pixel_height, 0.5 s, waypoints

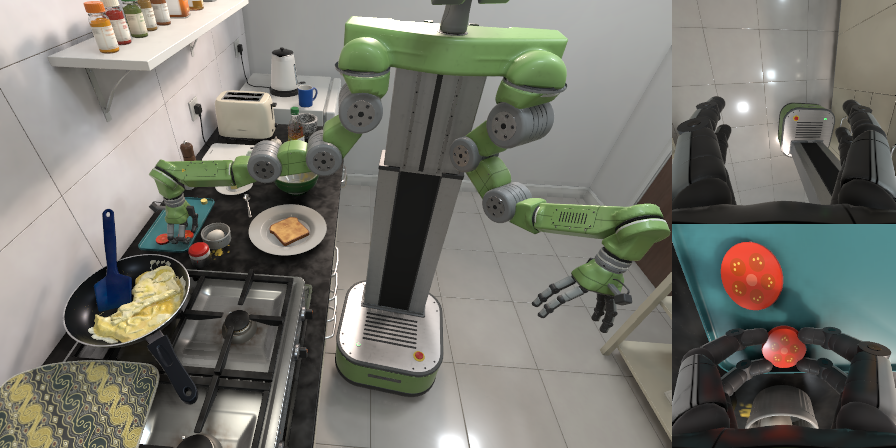R -494 847 918, -1 100 0, 7 0 100, 29, tips 18 -23 130, 18 22 130, -18 21 129, -18 -21 129. L 568 697 510, -19 97 -15, -98 -17 13, 126, tips 18 74 147, 18 -74 147, -18 -74 147, -18 74 147. Base. Camera 848, 2 65 76, 100 -2 0

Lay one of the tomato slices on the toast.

R188232024500500501483t500504499i500495499m500497499r500504498 L570314152500500500500 B500500500
